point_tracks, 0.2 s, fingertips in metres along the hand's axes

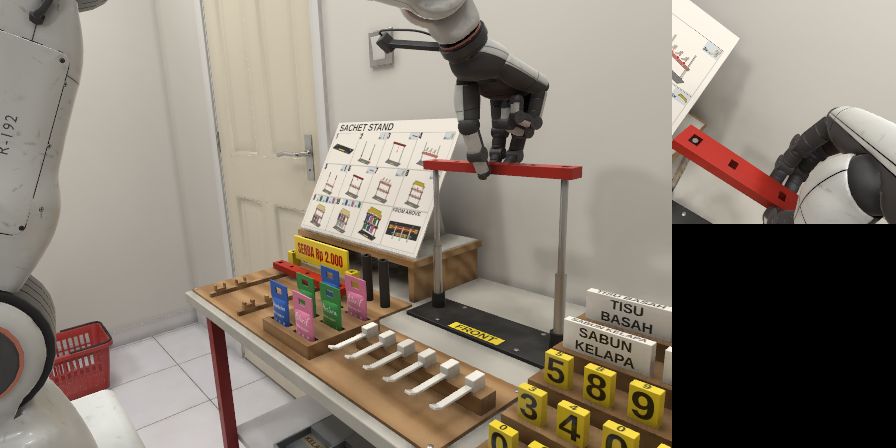R 250 -96 772, 13 95 28, 79 -27 54, 22, tips 21 44 176, 33 88 178, 9 88 177, -15 61 80, -31 59 72. Base. Camera 376, -7 -97 -22
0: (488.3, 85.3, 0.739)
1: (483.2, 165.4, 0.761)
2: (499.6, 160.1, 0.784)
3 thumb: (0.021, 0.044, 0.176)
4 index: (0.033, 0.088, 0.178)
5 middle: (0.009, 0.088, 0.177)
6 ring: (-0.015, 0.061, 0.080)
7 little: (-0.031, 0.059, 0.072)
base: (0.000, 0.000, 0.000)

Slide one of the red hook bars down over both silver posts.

0: (488.2, 104.2, 0.745)
1: (485.9, 182.1, 0.771)
2: (496.5, 178.3, 0.786)
3 thumb: (0.024, 0.069, 0.168)
4 index: (0.032, 0.076, 0.174)
5 middle: (0.008, 0.077, 0.173)
6 ring: (-0.015, 0.062, 0.079)
7 little: (-0.030, 0.059, 0.073)
